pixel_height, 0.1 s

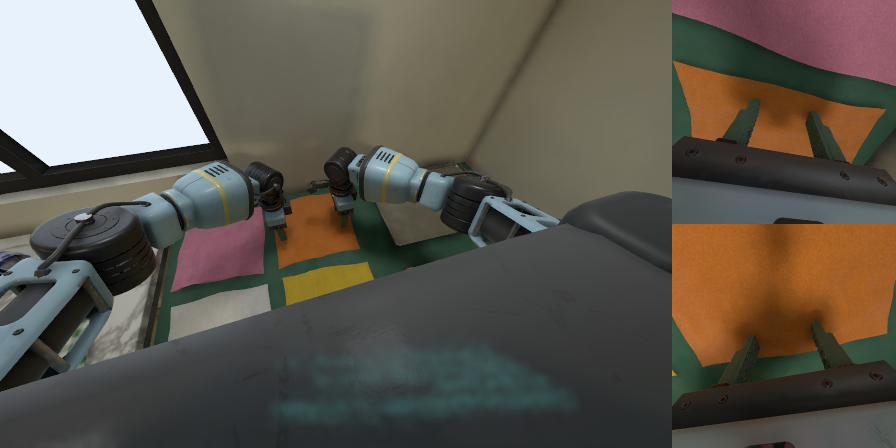R 15 587 455, 0 100 0, -27 0 96, 65. L -171 583 400, 1 100 1, -26 0 96, 58. Base. Camera 607, 0 81 58, 100 0 0

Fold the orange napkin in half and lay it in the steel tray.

R339215016500500500497 L282228020 B500500500
